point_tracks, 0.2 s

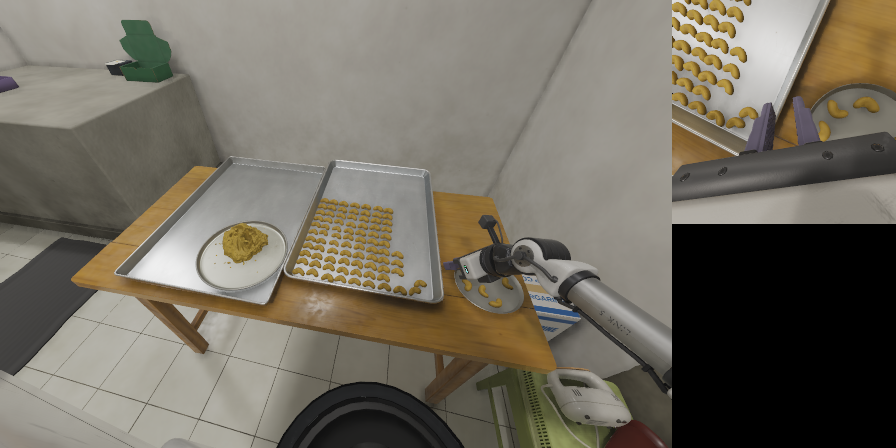R 306 103 657, -23 20 95, 92 -28 28, 23. Base. Camera 617, 0 -71 -70
0: (490.2, 259.7, 0.543)
1: (446.0, 265.3, 0.651)
2: (459.0, 259.9, 0.663)
base: (0.000, 0.000, 0.000)

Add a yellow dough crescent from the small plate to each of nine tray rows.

0: (514.8, 275.6, 0.516)
1: (467.2, 276.2, 0.629)
2: (482.3, 272.8, 0.637)
